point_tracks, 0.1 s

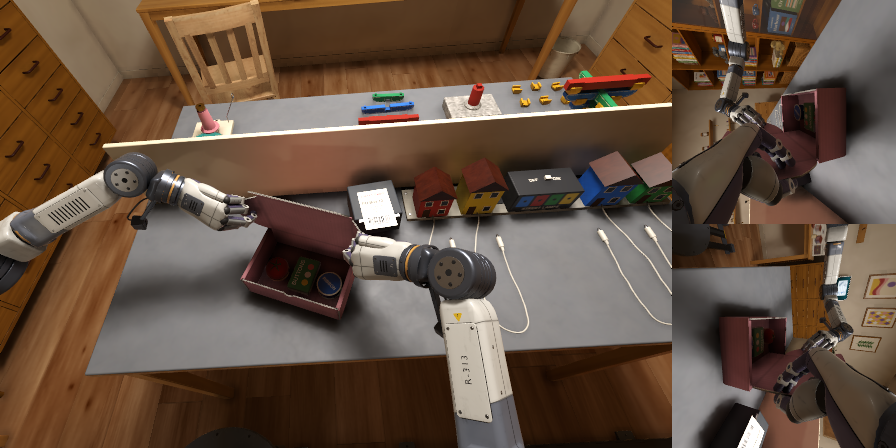R 60 54 621, -6 -24 97, -99 15 -3, 0, tips 15 39 123, 22 51 124, 6 58 125, -10 40 63, -21 39 57. L -199 -23 689, 60 -4 80, -64 -62 45, 15, tips 14 -27 125, 24 -54 126, 6 -60 126, -10 -40 66, -21 -39 60. Base. Camera 696, -5 -55 -83
0: (377.0, 273.7, 0.505)
1: (370.4, 249.1, 0.621)
2: (360.4, 250.6, 0.621)
3: (0.015, 0.039, 0.123)
4: (0.022, 0.051, 0.124)
5: (0.006, 0.058, 0.125)
6: (-0.010, 0.040, 0.063)
7: (-0.021, 0.039, 0.057)
10: (192.8, 213.5, 0.593)
11: (241.2, 207.7, 0.696)
12: (249.2, 217.2, 0.681)
13: (0.014, -0.027, 0.125)
14: (0.024, -0.054, 0.126)
15: (0.006, -0.060, 0.126)
16: (-0.010, -0.040, 0.066)
17: (-0.021, -0.039, 0.060)
base: (0.000, 0.000, 0.000)

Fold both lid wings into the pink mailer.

0: (359.4, 277.4, 0.504)
1: (363.9, 252.4, 0.619)
2: (353.8, 252.4, 0.620)
3: (0.018, 0.063, 0.112)
4: (0.021, 0.041, 0.120)
5: (0.005, 0.045, 0.119)
6: (-0.010, 0.040, 0.061)
7: (-0.021, 0.039, 0.055)
10: (199.2, 223.7, 0.580)
11: (244.7, 215.0, 0.686)
12: (250.6, 219.7, 0.678)
13: (0.016, -0.047, 0.119)
14: (0.022, -0.048, 0.122)
15: (0.005, -0.051, 0.122)
16: (-0.010, -0.040, 0.064)
17: (-0.021, -0.039, 0.058)
